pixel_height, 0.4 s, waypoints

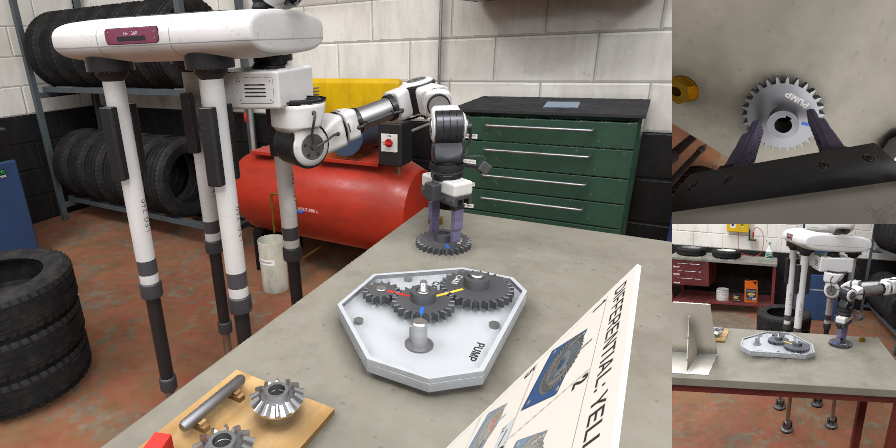R 218 396 1006, 0 100 0, 44 0 -90, 62. Base. Camera 429, -1 34 94, 100 4 0

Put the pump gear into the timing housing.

R443232029500500500439 B500500500
